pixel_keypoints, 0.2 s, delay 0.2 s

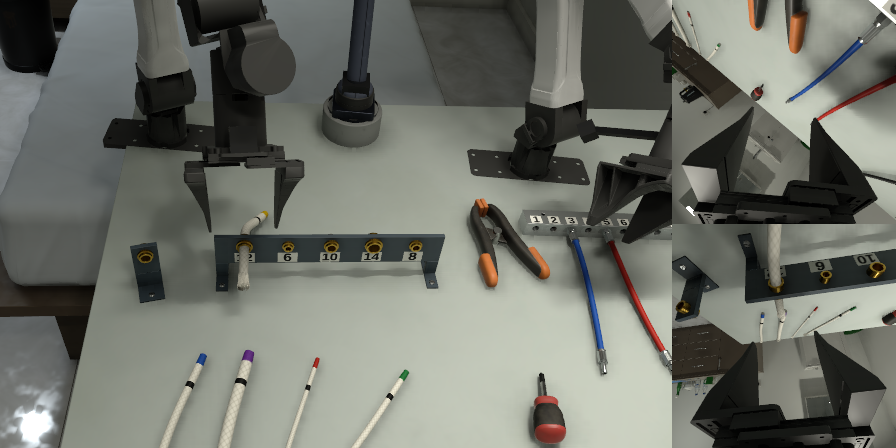R -111 -4 796, 3 99 16, 98 -6 19, 75. L 357 3 864, -38 92 5, 80 30 52, 75. Camera 692, 8 -71 -70

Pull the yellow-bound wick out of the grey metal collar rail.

R405344502373497508446492502
